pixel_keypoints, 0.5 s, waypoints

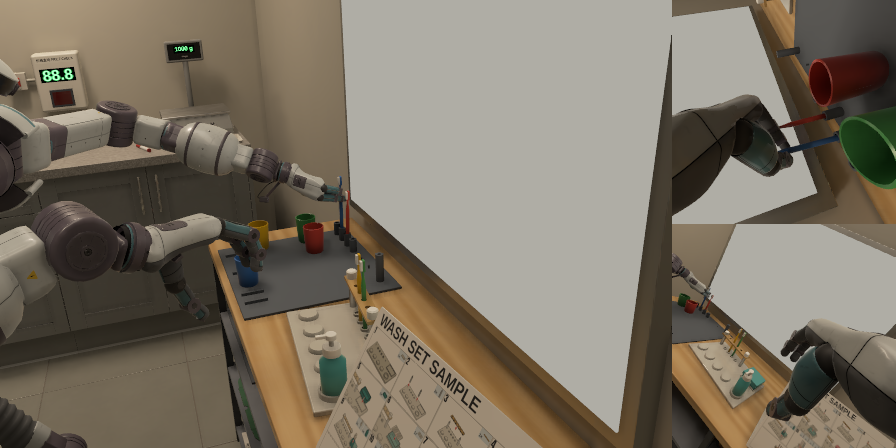R -168 90 941, 39 70 60, 64 -68 36, 85, tips 21 5 153, 33 111 155, 9 111 154. L 11 -86 1901, 78 16 60, -55 -27 79, 0, tips 22 -44 153, 25 -69 155, 9 -54 84. Base. Camera 762, -5 -93 -36

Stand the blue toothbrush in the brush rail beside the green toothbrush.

R346506500365623501412554499t500500500i500500500m500501500 L469408485499421487504423483t502483495i502517494m500499496 B500500500
